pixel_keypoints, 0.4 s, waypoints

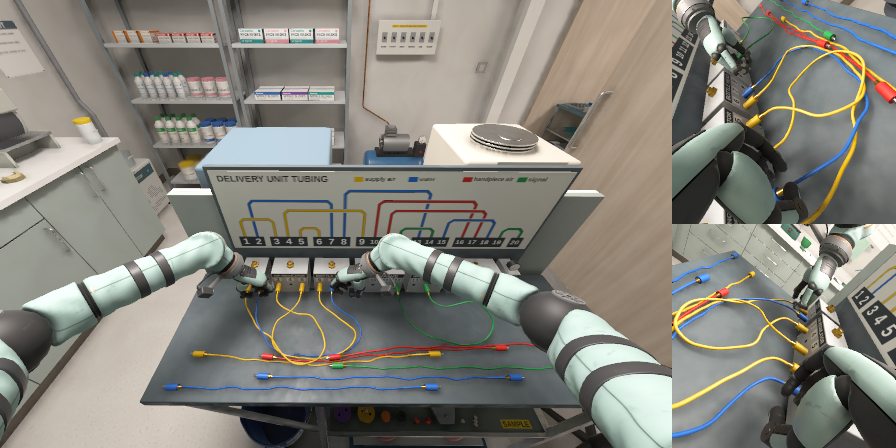R 28 193 670, -5 82 57, -97 -19 18, 7, tips 15 26 91, 15 53 91, 6 37 62. L -216 196 668, -16 77 62, -96 2 -27, 7, tips 15 -26 90, 15 -53 91, 6 -36 62. Base. Head 0 38. Camera 642, 0 -77 -64

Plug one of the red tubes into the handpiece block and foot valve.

R562575443557627447548618460t500500500i500500500m500500500 L408582438406634433420623452t500501500i500500500m500500500 B500500500 E500499
